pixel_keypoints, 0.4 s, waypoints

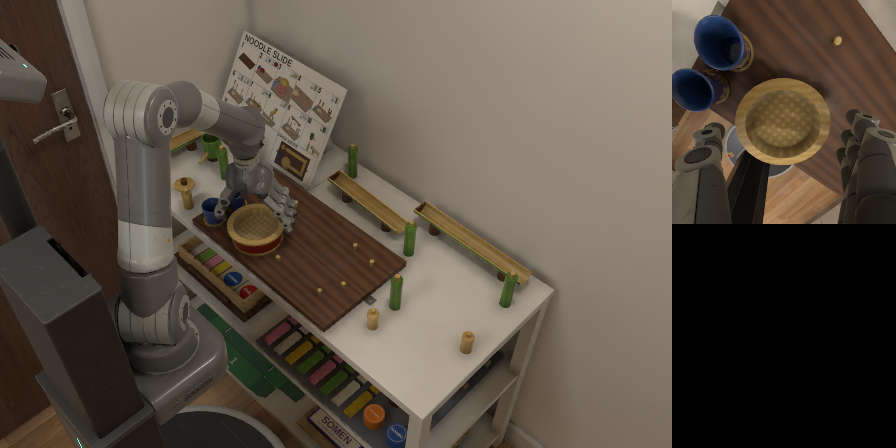R -201 -22 1801, 3 69 72, 99 8 -11, 152, tips 0 -93 176, 30 91 178, 0 91 178, -30 91 178. Base. Camera 1371, 0 -70 -71

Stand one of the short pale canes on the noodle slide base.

R401413501377465499438471500t500513501i500487500m500487500r500487500 B500500500
